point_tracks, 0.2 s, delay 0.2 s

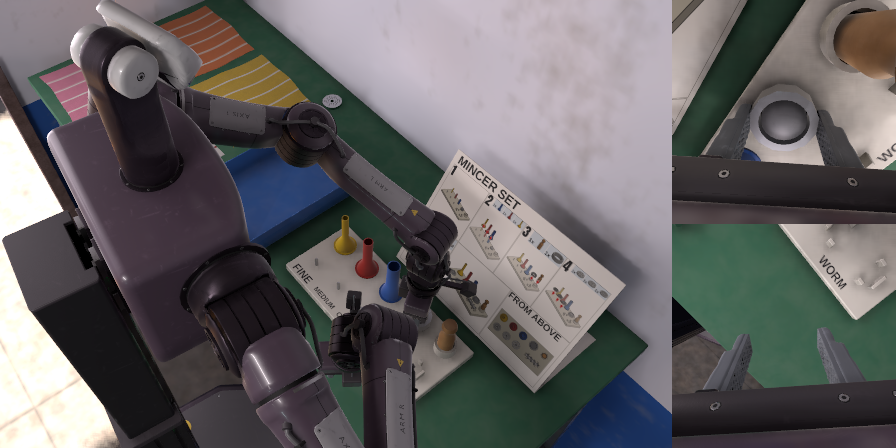R 26 263 1182, 1 42 91, 100 -3 1, 60. L 173 192 1385, 1 60 80, -35 75 -56, 57. Base. Camera 1267, -1 -60 -80
0: (350.2, 353.3, 1.073)
1: (327.0, 370.0, 1.181)
2: (371.5, 368.7, 1.182)
10: (422.4, 284.5, 1.289)
11: (411.7, 329.7, 1.363)
12: (421.9, 299.2, 1.406)
base: (0.000, 0.000, 0.000)

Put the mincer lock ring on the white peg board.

0: (350.0, 353.2, 1.073)
1: (326.8, 369.9, 1.181)
2: (371.3, 368.6, 1.182)
10: (422.1, 286.1, 1.294)
11: (411.9, 330.0, 1.370)
12: (421.4, 301.8, 1.410)
